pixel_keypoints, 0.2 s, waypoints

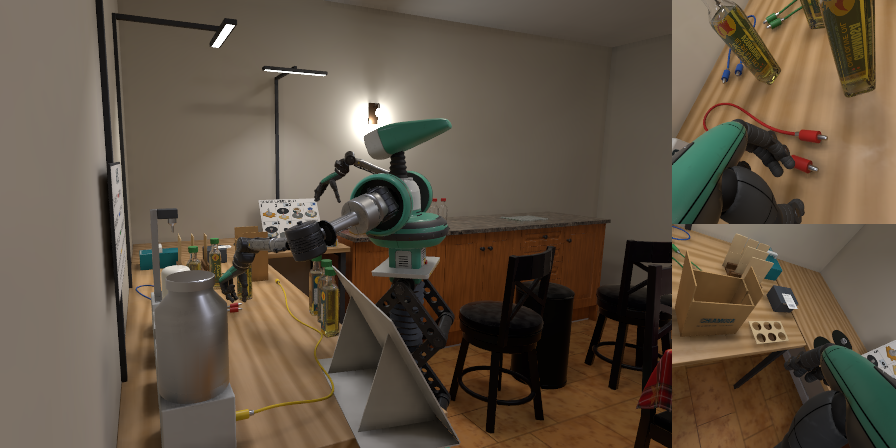R -40 -114 2069, -1 99 15, -92 -7 39, 96, tips 15 -12 123, 21 106 124, 4 106 125, -13 107 122, -28 104 102. L -341 260 1543, 15 97 19, 87 -4 -50, 31, tips 15 -24 124, 24 -70 125, 6 -70 125, -10 -40 66, -21 -39 60. Base. Camera 547, 1 -99 -15

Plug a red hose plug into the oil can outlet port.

R491424500 L396559511406608509397605513t500500500i500500500m500500500r500500500l500500500 B500500500
